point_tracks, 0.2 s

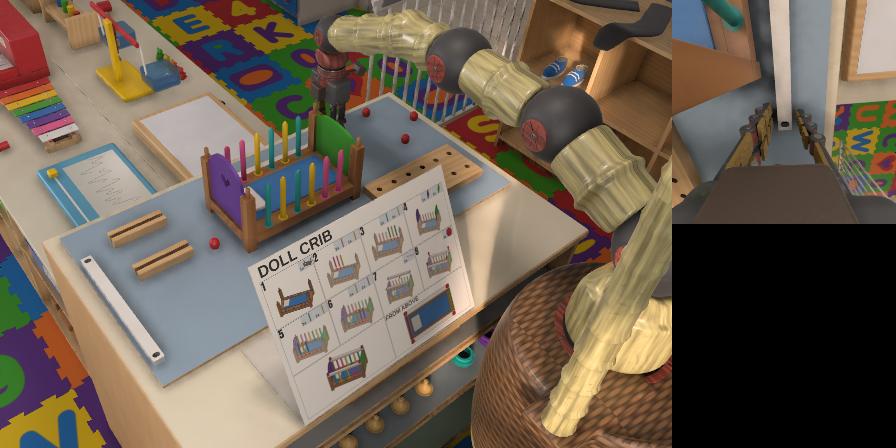R -20 -215 1654, -6 71 70, -60 -59 54, 38. Base. Camera 1037, 5 -71 -70
0: (329.2, 94.2, 1.570)
1: (333.7, 141.6, 1.638)
2: (319.8, 129.4, 1.670)
base: (0.000, 0.000, 0.000)

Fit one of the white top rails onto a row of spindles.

0: (329.2, 94.1, 1.570)
1: (329.2, 137.5, 1.649)
2: (324.2, 133.1, 1.660)
